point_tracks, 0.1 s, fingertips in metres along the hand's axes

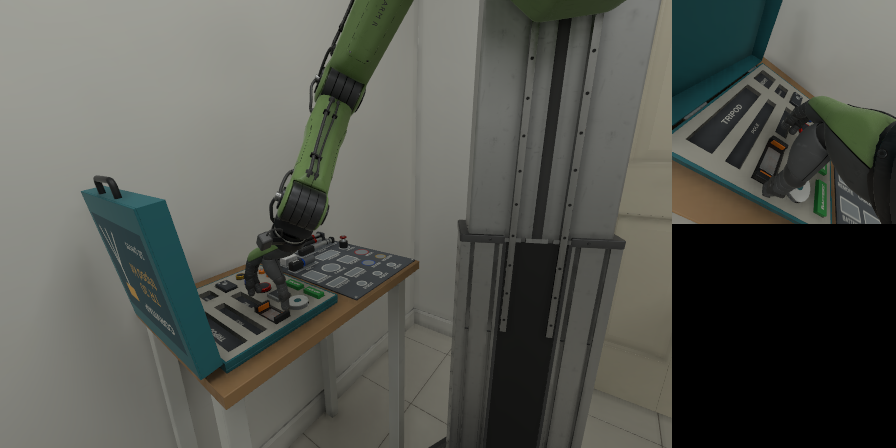R -134 144 610, 4 95 29, -76 -16 63, 83, tips 15 -2 124, 24 96 126, 7 96 125, -10 40 66. Base. Camera 1159, -6 -96 -27
0: (261.2, 238.6, 0.574)
1: (284.9, 303.2, 0.577)
2: (253.0, 287.2, 0.642)
3 thumb: (0.015, -0.002, 0.124)
4 index: (0.024, 0.096, 0.126)
5 middle: (0.007, 0.096, 0.125)
6 ring: (-0.010, 0.040, 0.066)
base: (0.000, 0.000, 0.000)

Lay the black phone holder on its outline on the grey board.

0: (262.1, 245.8, 0.581)
1: (285.9, 309.7, 0.582)
2: (254.7, 293.6, 0.648)
4 index: (0.023, 0.096, 0.125)
